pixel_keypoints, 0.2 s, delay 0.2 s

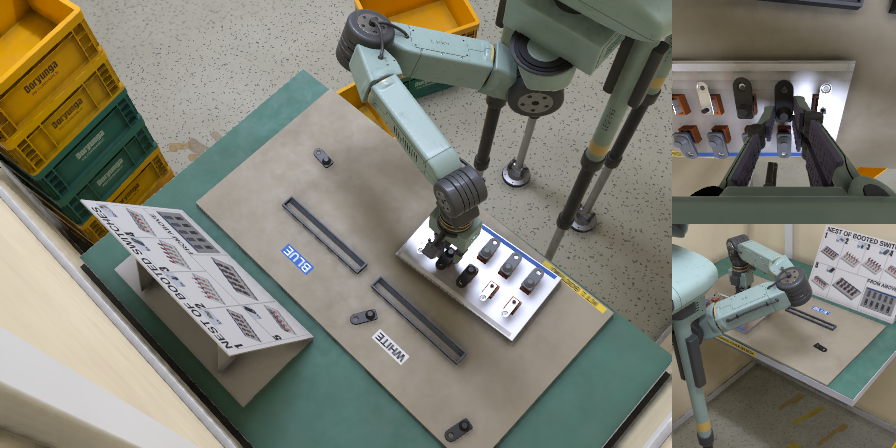R 228 53 1413, 8 44 90, -74 -57 35, 22. Base. Camera 1376, -8 -43 -90

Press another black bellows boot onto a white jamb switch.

R617501502619547503607533501 B500500500
